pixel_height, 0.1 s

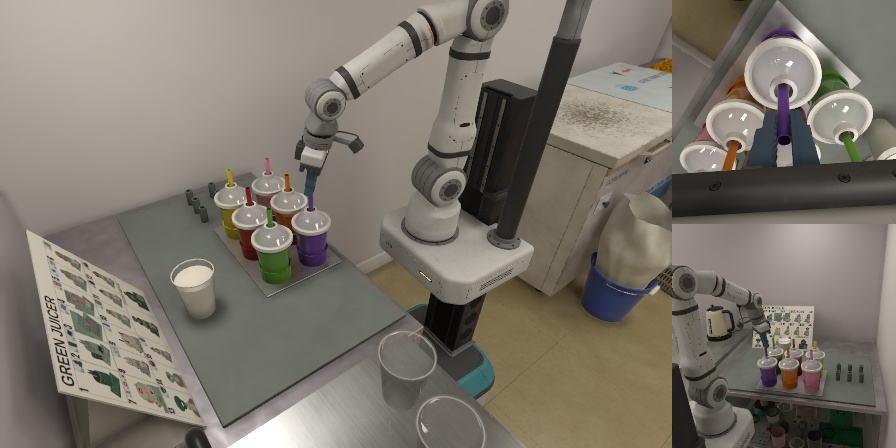R -59 521 846, -17 98 3, -17 0 -99, 11. Base. Camera 757, 0 59 80, 100 -1 0

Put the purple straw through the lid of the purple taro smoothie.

R309198208500500500499 B500500500
